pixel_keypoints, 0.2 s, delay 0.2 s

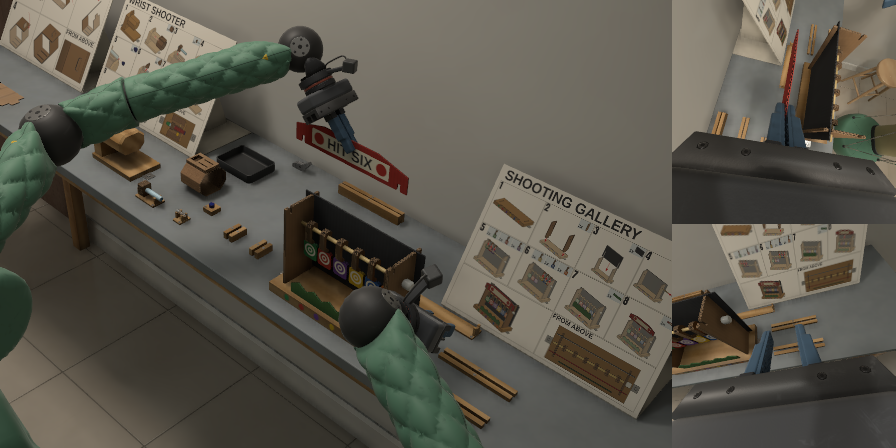R 158 156 1362, 53 13 84, 73 43 -53, 32. L 29 -152 1682, 47 88 8, -67 41 -61, 2. Base. Camera 1124, 4 -81 -58

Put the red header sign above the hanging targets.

R563642500 L479328447507417448512412446 B500500500
